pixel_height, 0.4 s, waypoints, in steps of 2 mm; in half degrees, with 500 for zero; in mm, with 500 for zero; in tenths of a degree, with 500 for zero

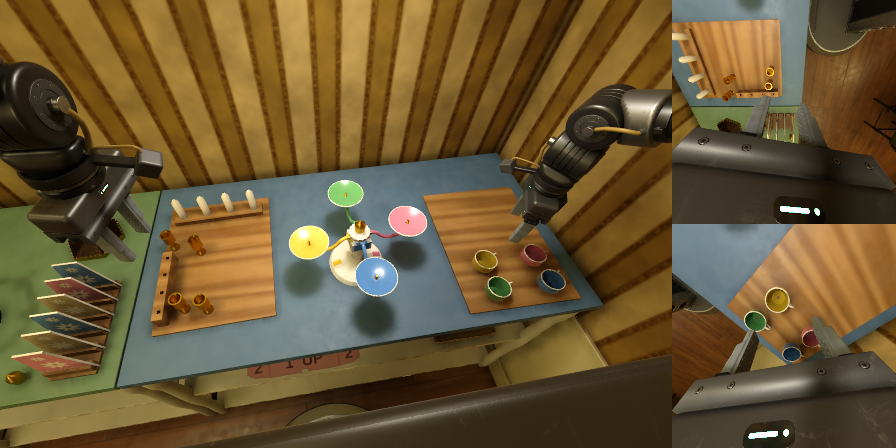R 419 582 432, -4 100 -1, 37 3 93, 76. L -288 368 245, 0 100 0, -8 0 -100, 38. Base. Camera 1530, 0 80 60, 100 0 0

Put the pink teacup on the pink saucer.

R539247416502521495500 L131239581
